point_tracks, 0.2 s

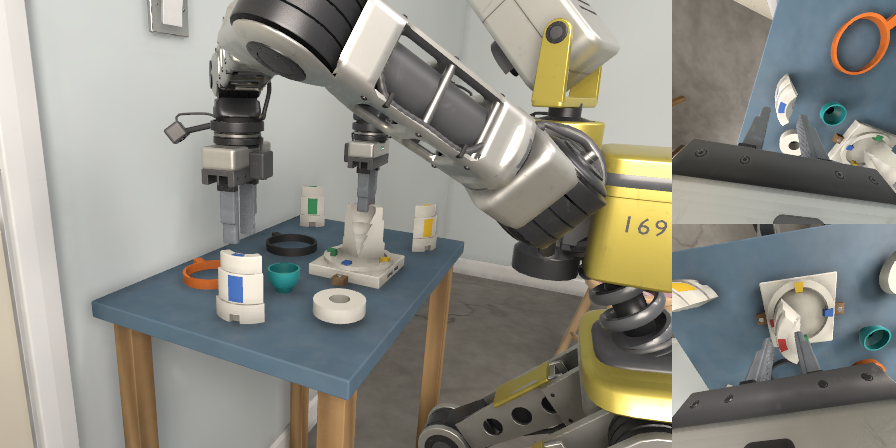R 58 -39 935, -4 96 26, -35 23 -91, 30. L -136 8 688, -3 96 27, 29 -25 92, 38. Base. Camera 333, 4 -96 -27
0: (369.2, 139.2, 0.904)
1: (369.1, 200.0, 0.958)
2: (361.3, 205.0, 0.912)
10: (237.0, 143.2, 0.655)
11: (248.1, 223.7, 0.715)
12: (228.5, 234.5, 0.661)
base: (0.000, 0.000, 0.000)

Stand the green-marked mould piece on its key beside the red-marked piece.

0: (369.4, 135.4, 0.902)
1: (369.3, 196.5, 0.956)
2: (361.5, 201.4, 0.910)
10: (237.0, 143.1, 0.655)
11: (248.1, 223.6, 0.715)
12: (228.5, 234.4, 0.661)
